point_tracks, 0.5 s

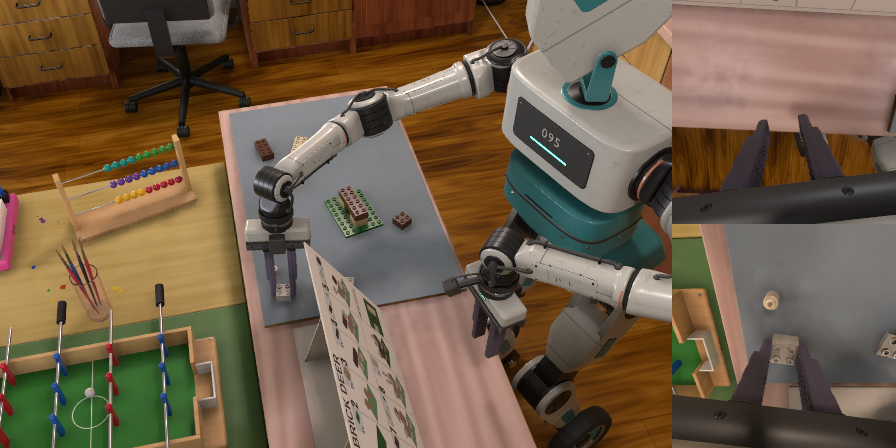R -112 137 1597, 4 83 56, 100 -4 -1, 30. L 279 219 1401, 3 68 73, -38 -67 64, 37. Base. Camera 2112, -3 -68 -73
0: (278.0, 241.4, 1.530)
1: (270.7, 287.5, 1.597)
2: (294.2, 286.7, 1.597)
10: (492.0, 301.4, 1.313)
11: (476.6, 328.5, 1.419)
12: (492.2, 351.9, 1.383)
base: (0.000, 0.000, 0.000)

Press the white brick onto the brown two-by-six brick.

0: (287.0, 218.4, 1.538)
1: (287.2, 265.2, 1.605)
2: (296.5, 264.4, 1.606)
